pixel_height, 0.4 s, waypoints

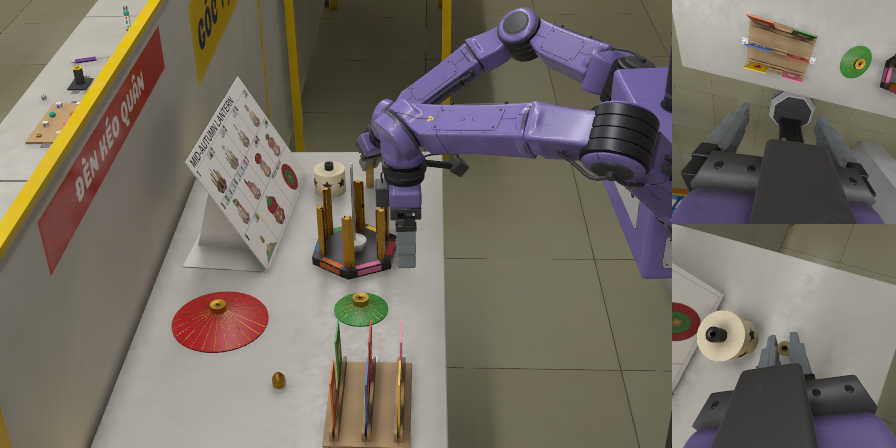R 23 1173 2104, -26 81 53, 90 0 43, 18. L 69 912 1363, 0 100 0, 2 0 100, 94. Base. Camera 1239, -3 54 84, 100 5 0

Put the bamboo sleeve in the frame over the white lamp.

R367153097500500500494 L404241327
